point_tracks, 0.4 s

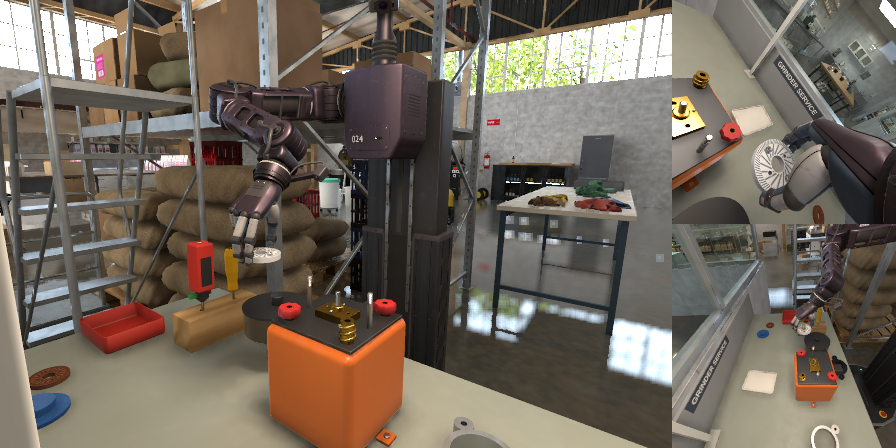R -127 46 597, -7 97 23, -38 19 -91, 57, tips 13 6 104, 20 76 106, 5 74 105, -9 36 47, -18 35 43. Base. Camera 409, 0 -98 -18
0: (259.2, 177.9, 0.570)
1: (270.5, 245.0, 0.632)
2: (243.8, 256.9, 0.563)
3: (0.013, 0.006, 0.104)
4: (0.020, 0.076, 0.106)
5: (0.005, 0.074, 0.105)
6: (-0.009, 0.036, 0.047)
7: (-0.018, 0.035, 0.043)
base: (0.000, 0.000, 0.000)

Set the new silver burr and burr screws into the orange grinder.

0: (310.7, 184.4, 0.538)
1: (314.5, 255.5, 0.594)
2: (297.2, 266.6, 0.537)
3: (0.014, 0.030, 0.101)
4: (0.019, 0.065, 0.107)
5: (0.005, 0.061, 0.103)
base: (0.000, 0.000, -0.001)
